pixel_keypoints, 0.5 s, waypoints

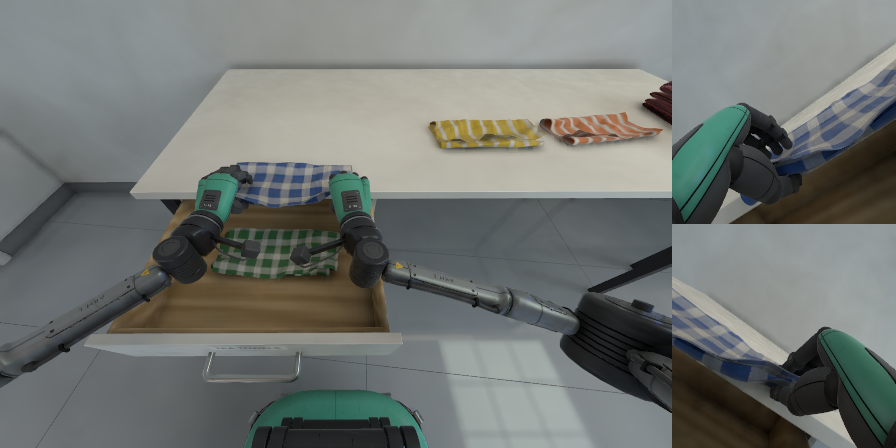R -1 -75 510, -12 -18 98, -10 -98 -20, 0, tips 16 37 125, 22 52 126, 2 52 126, -13 47 121, -27 49 109. L -210 -79 525, 6 -18 98, -6 98 19, 30, tips 15 -24 125, 21 -68 126, 4 -69 125, -13 -69 122, -28 -71 109. Base. Head 0 35. Camera 1151, 0 -61 -79

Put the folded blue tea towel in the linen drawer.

R507454502499456502498443502t504537481i497478490m502488494r500501500l500501500 L375447462407459470407431472t500499500i500500500m500501500r500500500l500500500 B500500500
